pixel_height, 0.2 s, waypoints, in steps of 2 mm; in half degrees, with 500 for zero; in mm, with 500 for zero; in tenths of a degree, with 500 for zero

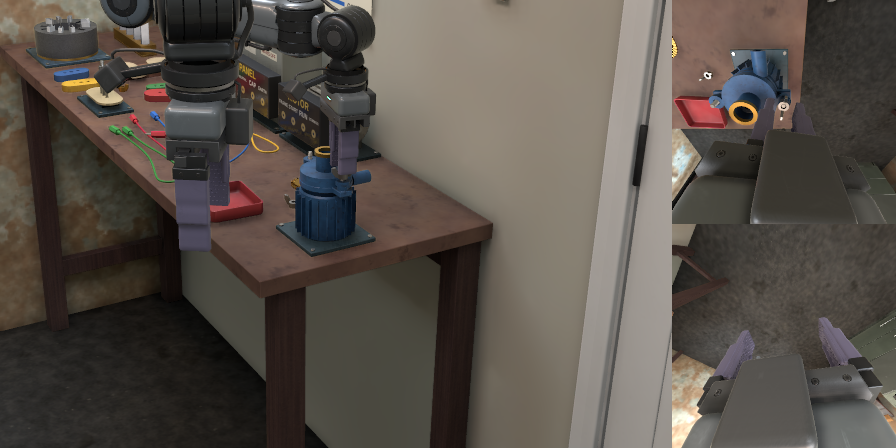R -119 448 980, 0 100 0, -8 0 -100, 94. L 21 653 1634, 0 100 0, 32 1 -95, 28. Base. Camera 1622, 1 42 91, 100 -1 0

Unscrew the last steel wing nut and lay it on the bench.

R204213587 L342168479499498499472 B500500500
